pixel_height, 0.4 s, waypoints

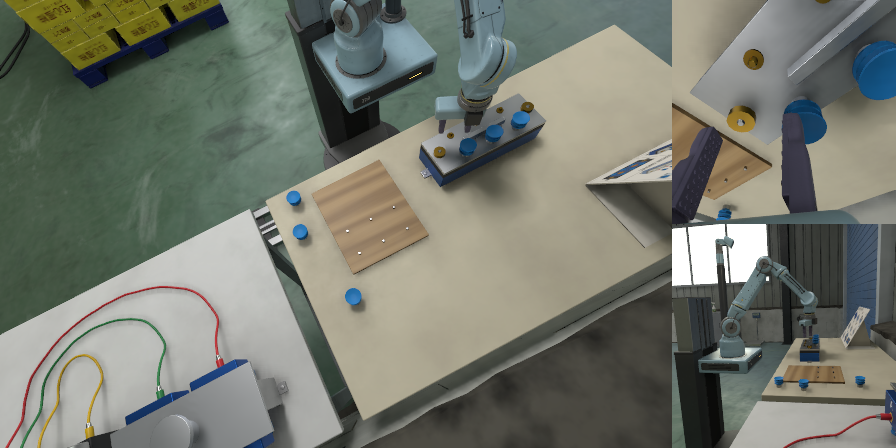R 210 692 515, 0 100 0, 100 0 -7, 49. Base. Camera 837, -14 92 37, 99 15 0

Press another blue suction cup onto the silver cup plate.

R402143145499500500500 B500500500
